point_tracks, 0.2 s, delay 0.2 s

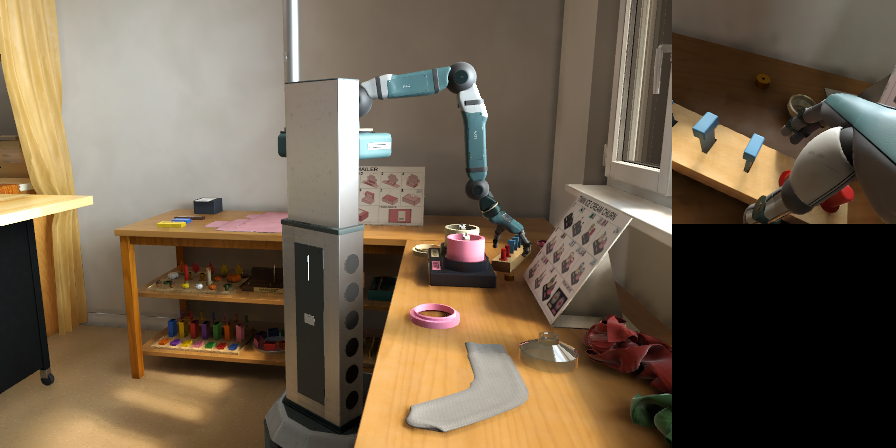R 584 80 1762, 12 86 49, 81 21 -55, 85, tips 15 -3 125, 21 97 126, 5 97 126. Base. Camera 1224, -1 -98 -19
0: (510.8, 215.8, 1.703)
1: (493.9, 243.3, 1.791)
2: (524.8, 250.5, 1.733)
3: (0.015, -0.003, 0.125)
4: (0.021, 0.097, 0.126)
5: (0.005, 0.097, 0.126)
base: (0.000, 0.000, 0.000)

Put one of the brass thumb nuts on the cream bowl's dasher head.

0: (510.9, 214.8, 1.703)
1: (494.1, 242.3, 1.791)
2: (524.7, 249.5, 1.733)
4: (0.020, 0.098, 0.126)
5: (0.004, 0.089, 0.125)
